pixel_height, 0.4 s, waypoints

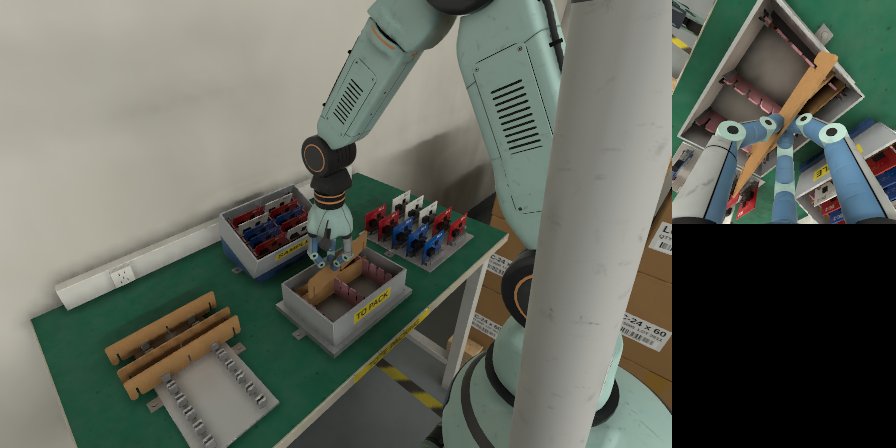R -17 497 613, -1 100 0, -83 -1 56, 0, tips 0 -8 146, 5 5 145, -5 5 146. Base. Camera 627, -1 54 84, 100 1 0

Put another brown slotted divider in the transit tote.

R331265122501499496530t500525483i472482474m528482474 B500500500
